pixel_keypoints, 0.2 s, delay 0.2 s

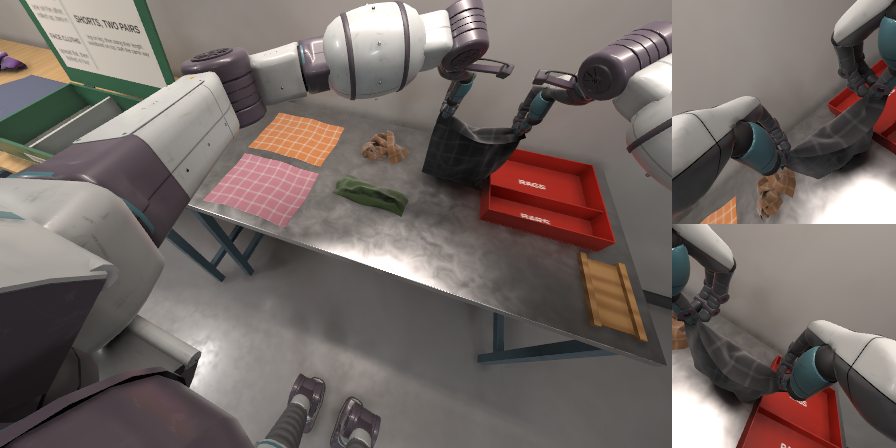R 488 -252 631, 3 48 88, 33 -83 45, 0, tips 22 53 151, 29 70 154, 6 67 152. L 318 -318 676, 4 49 87, -51 76 -40, 0, tips 20 -54 151, 29 -71 154, 6 -69 153. Base. Head 24 57. Camera 669, 0 -54 -84

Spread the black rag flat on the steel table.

R740246413698330430698322430t503524489i500482492m501494497 L640227432617307444620300444t505477489i500519492m501507497 E500500
